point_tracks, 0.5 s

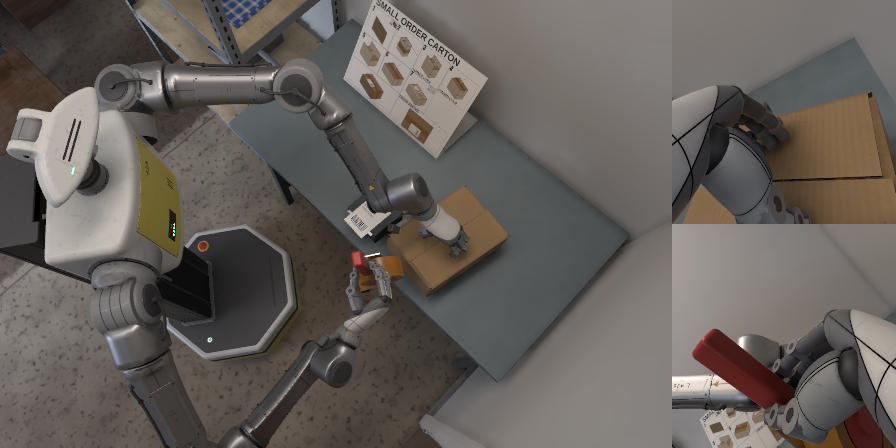R 69 99 1101, -12 -91 39, 96 -21 -19, 16, tips 15 30 134, 27 62 135, 6 62 134, -11 62 131. L 274 53 1276, 9 34 94, -87 -43 24, 73, tips 11 -6 134, 25 -95 136, 6 -96 135, -11 -96 131. Base. Camera 1374, -7 -32 -95
0: (373.0, 317.9, 1.055)
1: (357.4, 267.7, 1.105)
2: (372.6, 264.7, 1.098)
3: (0.015, 0.030, 0.134)
4: (0.027, 0.062, 0.135)
5: (0.006, 0.062, 0.134)
6: (-0.011, 0.062, 0.131)
10: (443.3, 228.4, 1.163)
11: (421.8, 235.3, 1.287)
12: (454.1, 250.9, 1.264)
13: (0.011, -0.006, 0.134)
14: (0.025, -0.095, 0.136)
15: (0.006, -0.096, 0.135)
16: (-0.011, -0.096, 0.131)
base: (0.000, 0.000, 0.000)

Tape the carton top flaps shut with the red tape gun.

0: (408.1, 341.8, 0.990)
1: (403.6, 285.2, 1.037)
2: (413.6, 285.2, 1.032)
3: (0.015, 0.064, 0.121)
4: (0.023, 0.045, 0.128)
5: (0.006, 0.056, 0.131)
6: (-0.011, 0.058, 0.129)
10: (442.4, 229.1, 1.171)
11: (421.4, 236.3, 1.294)
12: (453.0, 251.5, 1.272)
13: (0.011, -0.007, 0.134)
15: (0.006, -0.097, 0.136)
